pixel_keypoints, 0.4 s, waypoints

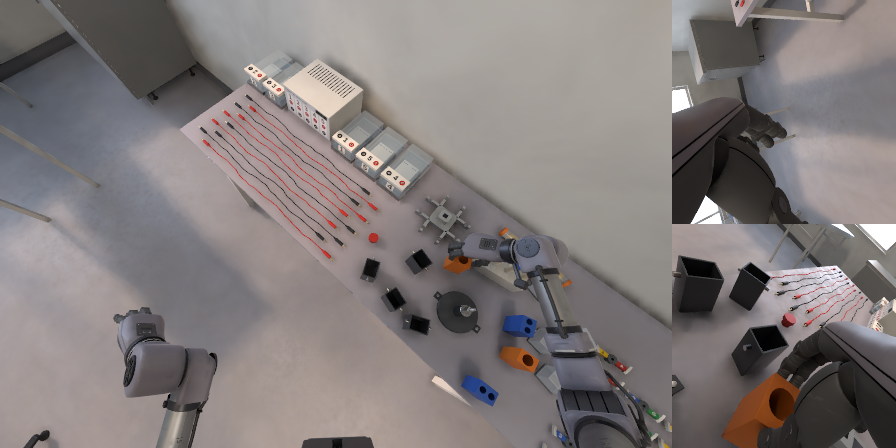R 391 110 808, 0 37 93, -91 -38 15, 46, tips 15 15 124, 23 76 125, 5 76 125, -12 41 57, -27 38 53. L -449 276 595, -68 57 46, 24 77 -59, 96, tips 15 12 123, 26 -105 124, 5 -106 125, -16 -106 122, -40 -102 103. Base. Camera 916, 0 -36 -93

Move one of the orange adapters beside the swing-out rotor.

R638534520627555519611545516t501519497i499491499m500491497r500500500l500500500 L322648499298721500308641500 B500500500
